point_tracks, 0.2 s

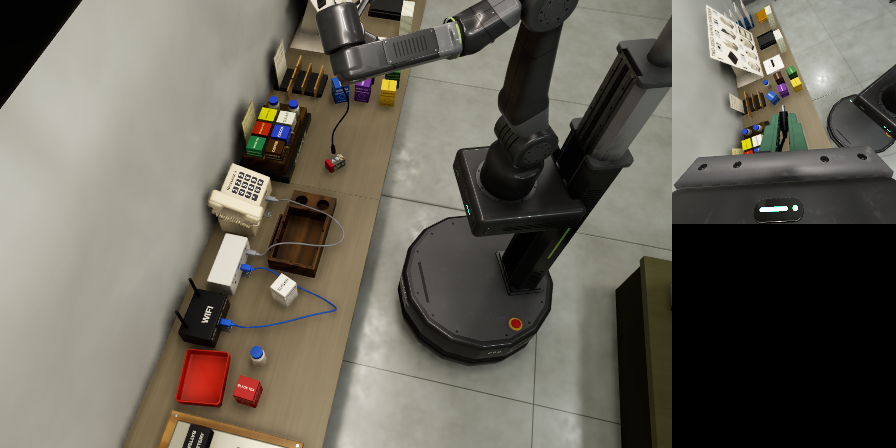R 44 -389 1175, 17 -19 97, 88 47 -6, 11. Base. Camera 1253, 0 -53 -85
0: (347.3, 35.0, 1.059)
1: (349.3, 39.8, 1.176)
2: (361.8, 46.1, 1.174)
base: (0.000, 0.000, 0.000)

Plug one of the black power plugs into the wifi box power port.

0: (344.7, 54.4, 1.034)
1: (342.7, 56.5, 1.150)
2: (354.1, 60.6, 1.150)
